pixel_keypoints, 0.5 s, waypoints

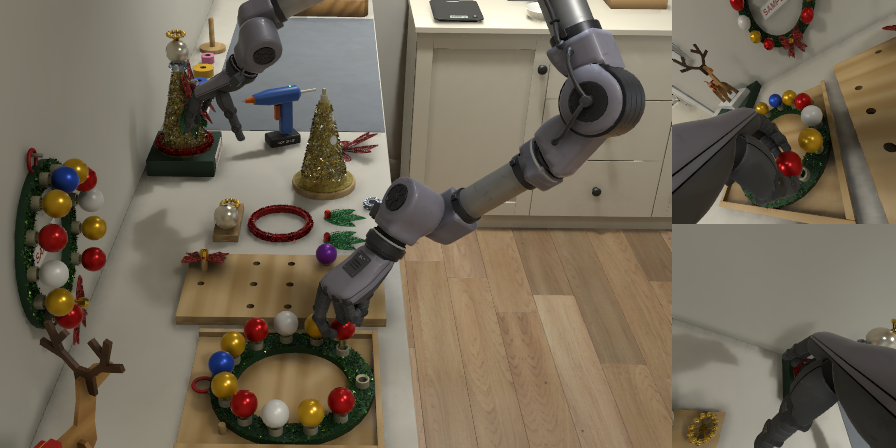R -248 -191 1837, -1 86 51, -92 -21 33, 96, tips 15 -12 123, 26 105 124, 5 106 125, -16 106 122, -40 102 103. L 12 157 1422, -1 86 51, 89 -22 40, 32, tips 15 -23 124, 23 -71 125, 5 -70 125, -12 -43 56, -28 -40 51. Base. Camera 935, 1 -86 -51

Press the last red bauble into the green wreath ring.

R375277500 L508558505517648503497657507t503476493i499514497m500511496r500500500l500500500 B500500500
